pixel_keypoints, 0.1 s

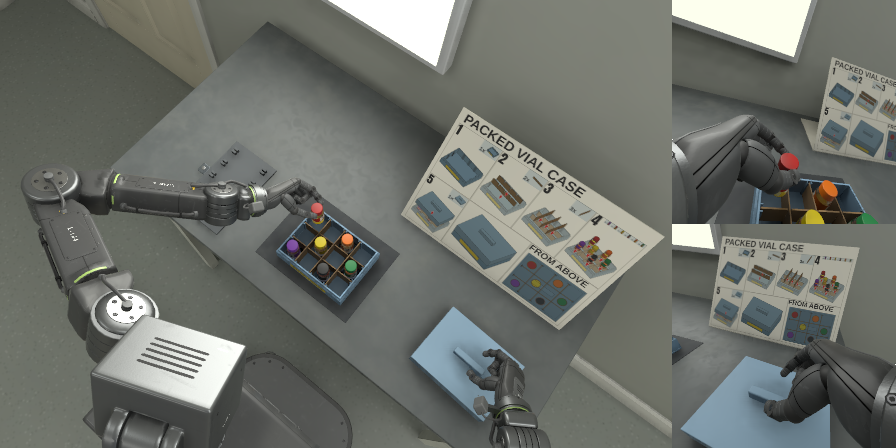R 276 268 972, -42 -5 91, 68 -68 27, 22, tips 13 15 104, 13 63 105, 5 36 62, -8 34 56, -18 33 50. L -43 -34 1071, 78 51 37, -40 85 -34, 11, tips 13 -23 104, 13 -55 105, 5 -38 52, -8 -36 47, -18 -35 43. Base. Camera 1093, 0 -37 -93

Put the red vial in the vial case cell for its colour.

R689739500636718501647697499t500500500i500499500m500500499l500500500 L432430503477481505481470502t501487497i502513496m500500500r500501500l500500500 B500500500
